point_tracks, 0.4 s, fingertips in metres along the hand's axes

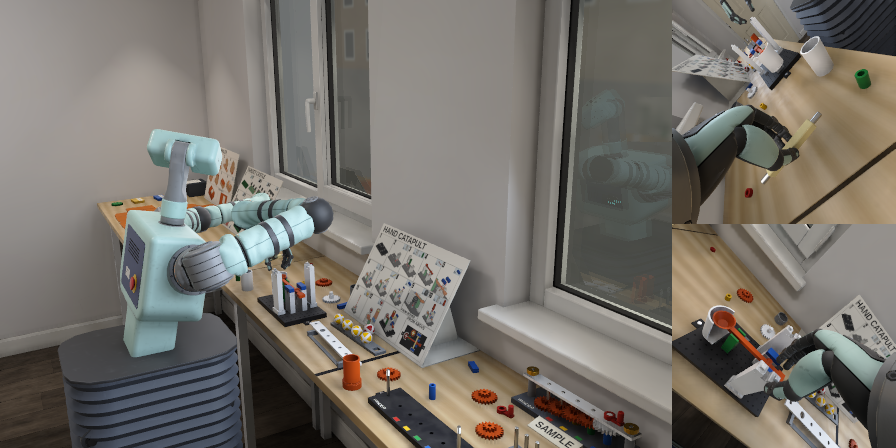R -178 126 1958, -2 96 27, 88 -11 46, 30, tips 13 18 105, 18 61 106, 3 61 105. L -242 121 2394, 3 96 27, -46 -23 86, 8, tips 15 -31 103, 18 -53 105, 3 -51 102. Base. Camera 816, -3 -96 -27
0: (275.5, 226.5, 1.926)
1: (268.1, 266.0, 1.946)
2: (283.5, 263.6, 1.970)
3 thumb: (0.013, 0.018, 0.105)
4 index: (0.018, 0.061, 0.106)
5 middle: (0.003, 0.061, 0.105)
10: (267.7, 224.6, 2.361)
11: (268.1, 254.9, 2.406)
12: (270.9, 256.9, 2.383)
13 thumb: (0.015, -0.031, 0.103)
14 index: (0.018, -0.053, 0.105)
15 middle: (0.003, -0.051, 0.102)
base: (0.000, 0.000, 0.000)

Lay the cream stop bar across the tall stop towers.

0: (289.5, 217.2, 1.864)
1: (282.2, 258.5, 1.881)
2: (297.3, 255.7, 1.908)
3 thumb: (0.012, 0.018, 0.105)
10: (270.4, 214.1, 2.273)
11: (271.3, 246.0, 2.315)
12: (273.2, 247.5, 2.297)
13 thumb: (0.015, -0.044, 0.098)
14 index: (0.018, -0.047, 0.103)
15 middle: (0.004, -0.045, 0.100)
